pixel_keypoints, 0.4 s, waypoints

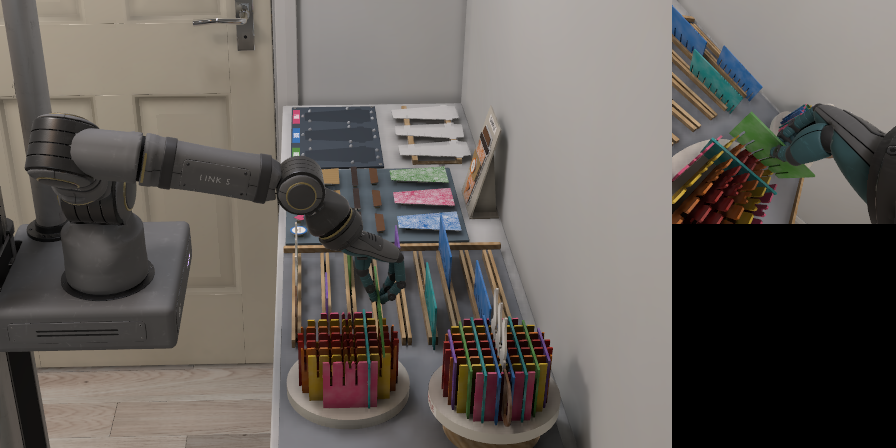R 62 100 1532, 2 87 50, 100 -5 3, 0, tips 13 33 105, 17 44 104, 4 44 104. Base. Camera 1811, 0 -87 -49

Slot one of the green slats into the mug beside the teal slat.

R541522510t501510496i500494497m500496498 B500500500
